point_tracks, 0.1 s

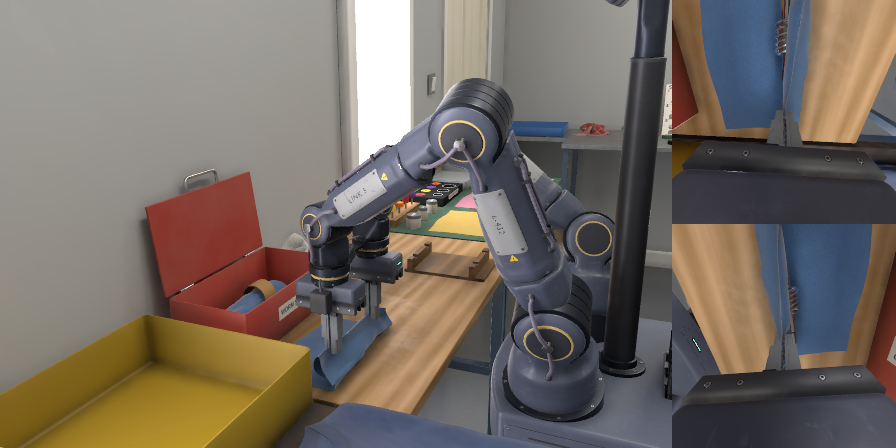R 69 169 1203, 3 96 28, -89 -10 45, 2. L -5 209 1080, 4 96 28, 89 10 -45, 2. Camera 560, -4 -96 -28
0: (369.9, 251.6, 1.170)
1: (376.2, 311.6, 1.198)
2: (365.8, 309.7, 1.208)
10: (329.2, 279.3, 1.046)
11: (337.7, 345.2, 1.075)
12: (326.5, 342.9, 1.085)

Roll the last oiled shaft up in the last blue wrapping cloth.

0: (366.7, 252.5, 1.174)
1: (372.5, 312.2, 1.202)
2: (363.1, 310.5, 1.211)
10: (325.4, 280.7, 1.051)
11: (333.3, 346.2, 1.080)
12: (323.2, 344.0, 1.089)
